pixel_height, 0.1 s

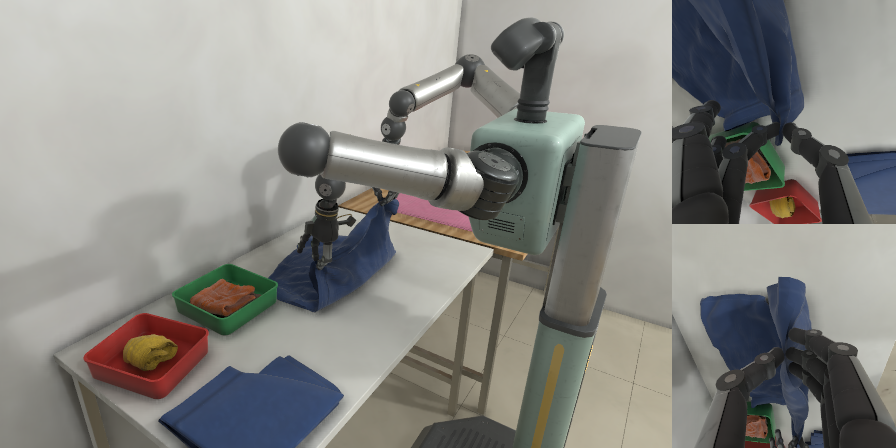R 152 541 1412, -9 99 6, 82 11 -56, 0, tips 0 -8 144, 23 15 148, 0 10 146, -23 12 148. L -47 614 1108, -14 99 8, 45 14 -88, 0, tips 0 7 146, 23 -78 145, 0 -10 148, -23 -78 145. Base. Camera 764, 0 41 91, 100 0 0

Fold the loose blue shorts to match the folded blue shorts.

R376192235502500502500t500503499i500501500m500492497r500500500 L313258158500498503500t500473484i500500500m500540473 B500500500
